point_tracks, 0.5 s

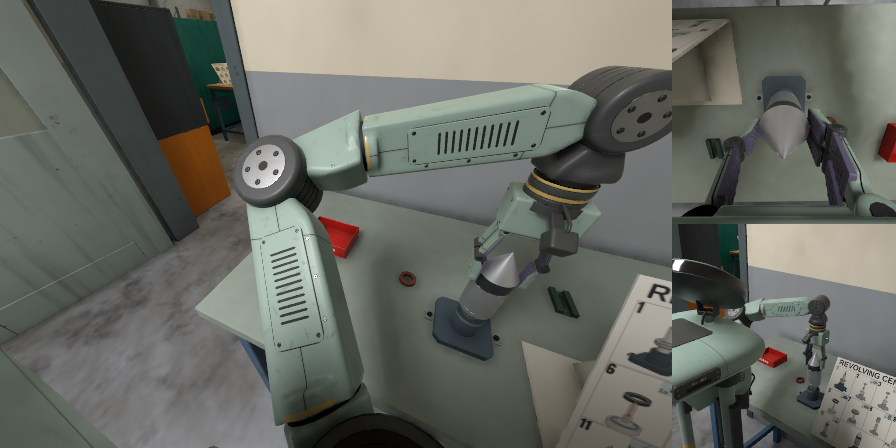R 272 79 373, 0 78 62, -91 -26 33, 58. Base. Camera 481, 0 -78 -62
0: (539.3, 211.8, 0.299)
1: (526.1, 278.5, 0.361)
2: (472.4, 262.9, 0.386)
base: (0.000, 0.000, 0.000)

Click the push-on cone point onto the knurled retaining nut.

0: (533.0, 221.4, 0.308)
1: (517.1, 283.6, 0.371)
2: (473.0, 270.4, 0.393)
